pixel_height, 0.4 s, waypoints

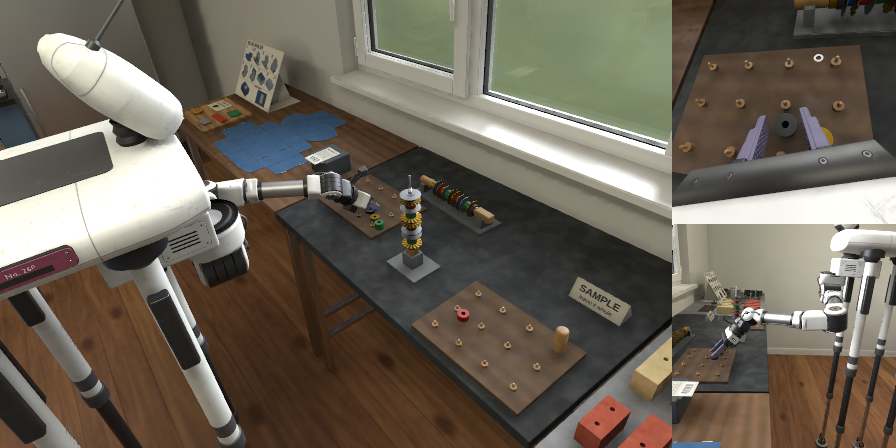R 0 863 1284, 47 71 53, 75 0 -67, 44. Base. Camera 902, -7 58 81, 99 13 0

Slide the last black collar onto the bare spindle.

R369206029500500500484 B500500500
